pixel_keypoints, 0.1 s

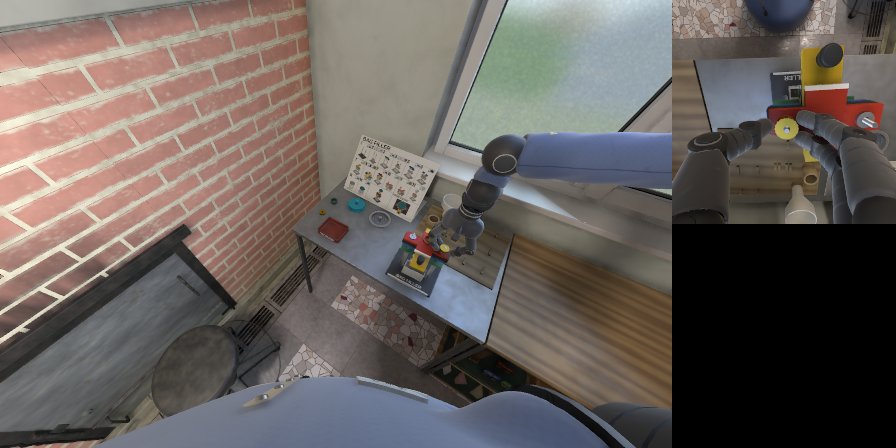R 375 81 786, 1 64 77, -77 -49 41, 30, tips 0 -27 176, 15 25 178, -15 26 178. Base. Head 2 50. Camera 1670, -1 -64 -77

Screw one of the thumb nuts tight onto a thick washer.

R623500502615536509601530494t500500500i500500500m500500500 B500500500
